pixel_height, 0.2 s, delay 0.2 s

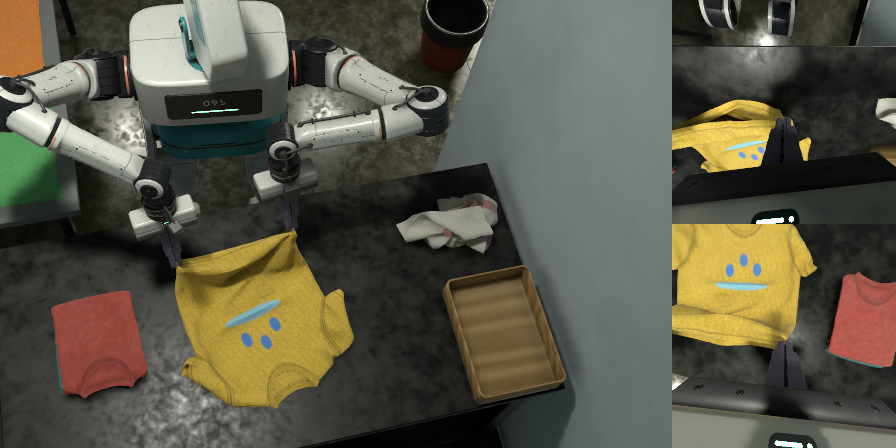R -218 1767 737, 10 96 -25, -93 0 -37, 2. L 30 1767 834, 10 96 -24, 93 -1 37, 2. Base. Camera 1882, 7 90 43, 100 -7 0

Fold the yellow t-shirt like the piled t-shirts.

R171251079509501503498 L284216078508500503498 B500500500
